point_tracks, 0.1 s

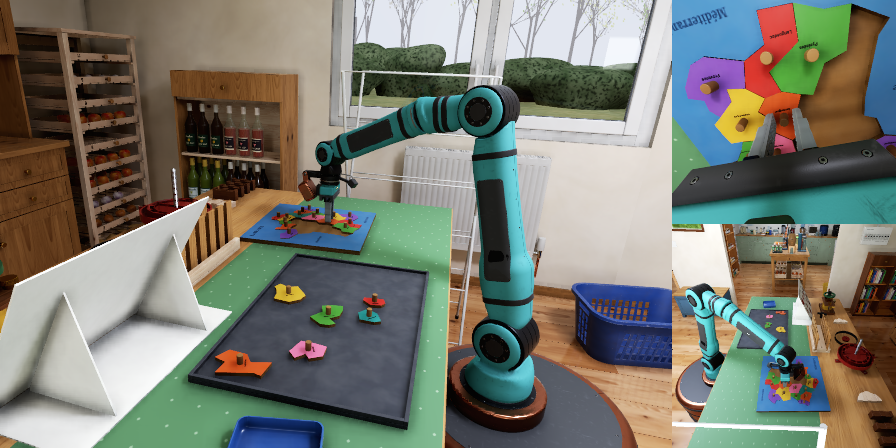R -24 -24 1545, -4 94 33, -21 32 -92, 24. Camera 527, 4 -94 -33
0: (329.2, 182.6, 1.505)
1: (329.5, 214.2, 1.565)
2: (326.6, 218.1, 1.525)

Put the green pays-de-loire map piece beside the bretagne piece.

0: (329.3, 179.6, 1.501)
1: (329.6, 211.4, 1.562)
2: (326.7, 215.2, 1.521)
